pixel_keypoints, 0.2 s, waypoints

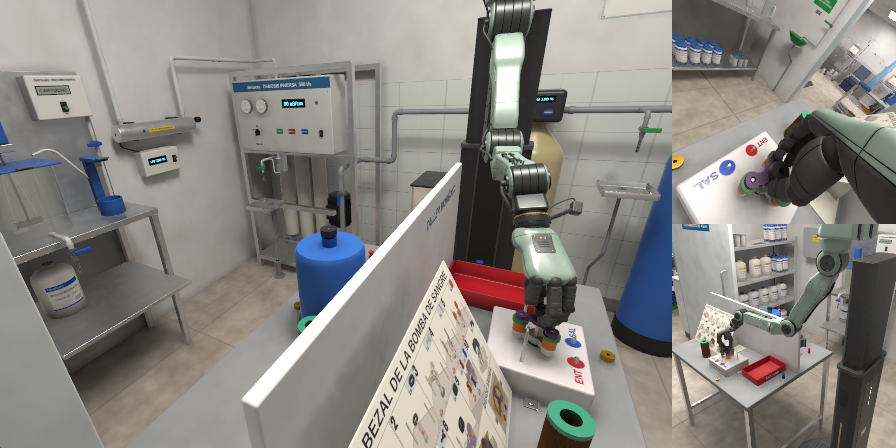R 414 172 654, 9 92 38, -15 39 -91, 30, tips 19 26 150, 31 76 150, 9 75 150, -13 52 67. Base. Camera 576, -5 -92 -38

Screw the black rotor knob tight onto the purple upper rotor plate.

R725552484707622482718643490t500504499i500504500m500504500r500500500
